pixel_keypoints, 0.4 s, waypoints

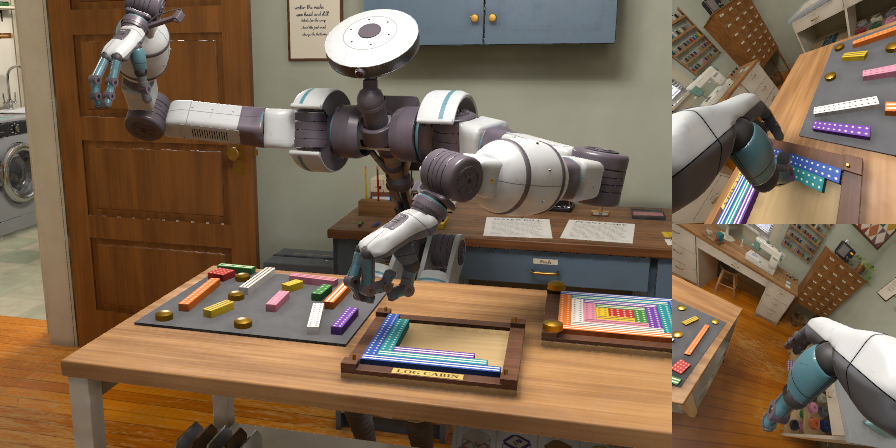R -487 -291 1829, 2 97 23, -46 21 -86, 119, tips 21 -14 152, 30 130 154, 6 130 155. L 80 136 1369, -3 98 20, 89 -6 45, 11, tips 24 -36 133, 26 -81 135, 9 -54 93. Base. Camera 1383, -1 -97 -23

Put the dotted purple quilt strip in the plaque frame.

R287233500t500500500 L522512539530609535511608545t500501500i500500500m500500500 B500500500
